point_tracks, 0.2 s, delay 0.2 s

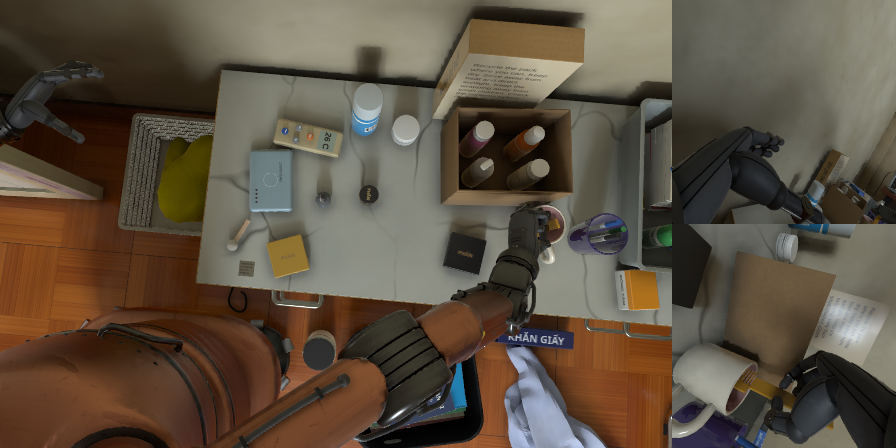R 362 2 952, 79 -13 59, -22 -97 8, 6, tips 14 24 91, 15 49 91, 5 37 57, -8 35 50. L -373 -177 813, 97 24 4, -25 97 6, 81, tips 13 10 103, 18 -89 104, 3 -89 105, -11 -90 102. Camera 1079, 0 -12 -99
0: (501.1, 233.9, 0.881)
1: (545.4, 231.1, 0.951)
2: (541.7, 216.7, 0.953)
3: (0.014, 0.024, 0.091)
4: (0.015, 0.049, 0.091)
5: (0.005, 0.037, 0.057)
6: (-0.008, 0.035, 0.050)
10: (3.4, 83.3, 0.808)
11: (76.4, 137.1, 0.816)
12: (91.2, 70.6, 0.810)
13: (0.013, 0.010, 0.103)
14: (0.018, -0.089, 0.104)
15: (0.003, -0.089, 0.105)
16: (-0.011, -0.090, 0.102)

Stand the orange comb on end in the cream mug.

0: (492.7, 236.2, 0.890)
1: (540.4, 231.4, 0.955)
2: (537.1, 218.8, 0.956)
3: (0.014, 0.026, 0.089)
4: (0.016, 0.046, 0.090)
10: (3.4, 83.4, 0.808)
11: (76.4, 137.1, 0.816)
12: (91.2, 70.6, 0.810)
